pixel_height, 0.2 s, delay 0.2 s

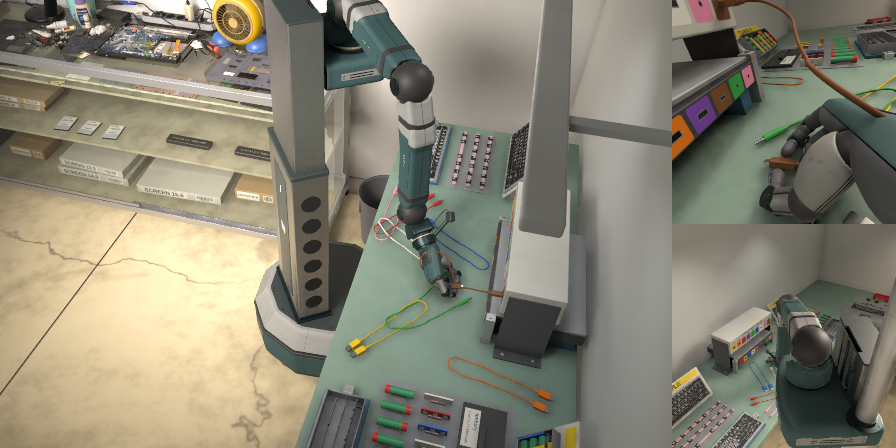R 320 1256 1068, 70 66 -26, -35 0 -94, 11, tips 18 27 107, 18 62 108, 6 45 63. Base. Camera 1255, 0 69 72, 100 0 0

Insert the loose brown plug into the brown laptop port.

R456289000510498508504t499498499i499506500m500499507 B500500500
